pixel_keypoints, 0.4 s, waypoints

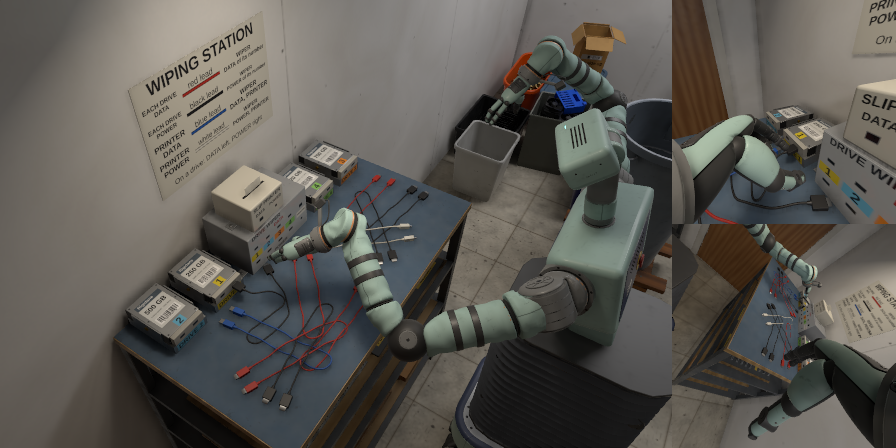R 481 -310 1559, -9 58 81, -85 38 -36, 81, tips 13 -10 103, 18 89 104, 3 90 105. L -143 70 1337, -57 16 81, 67 -47 57, 21, tips 13 -16 105, 13 -63 105, 5 -37 63. Base. Camera 1132, 0 -70 -71

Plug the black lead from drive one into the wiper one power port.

R680289499678330499652346499t500500500 L451579527445568532433576542t500500500i500500500m500500500 B500500500
